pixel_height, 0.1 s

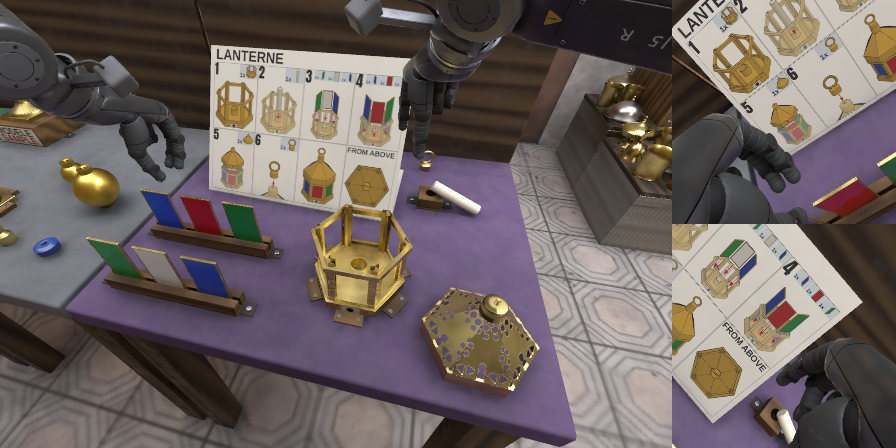R 107 230 419, 0 100 1, -2 -1 100, 37, tips 14 11 127, 22 89 128, 5 38 89, -10 40 64, -21 39 58. L -271 274 413, 0 100 0, -24 0 -97, 19, tips 15 -29 125, 24 -64 126, 6 -64 125, -10 -40 66, -21 -39 60. Base. Head 6 32. Camera 450, -2 70 71, 100 2 0

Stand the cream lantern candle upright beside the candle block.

R412133220500500500531t501477496i494517496m501504488r500500502l500500501 L165166177500500500499t500500500i500500500m500500500r500500500l500500500 B500500500 E500500
